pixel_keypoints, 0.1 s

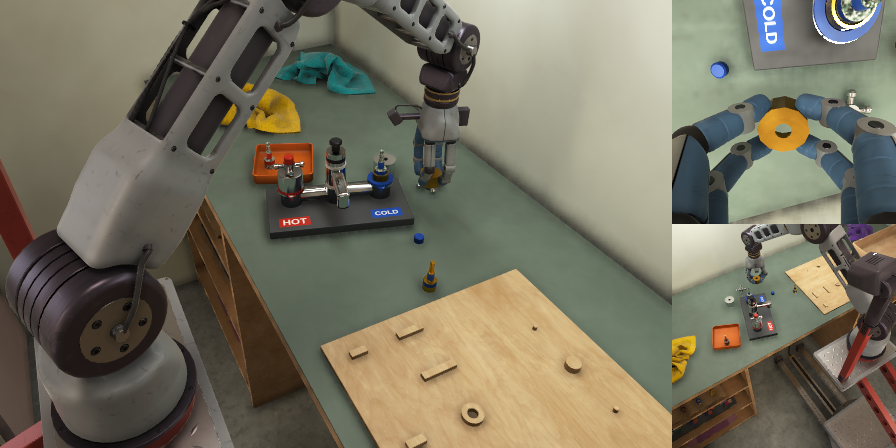R 180 -96 1047, 0 78 63, -9 -63 77, 18, tips 19 -17 145, 18 17 145, -18 16 146, -18 -17 146. Base. Camera 690, -1 -77 -64

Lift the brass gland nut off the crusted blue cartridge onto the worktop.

R608377522601462527599451515t499519492i502472486m502471485r502530485 B500500500
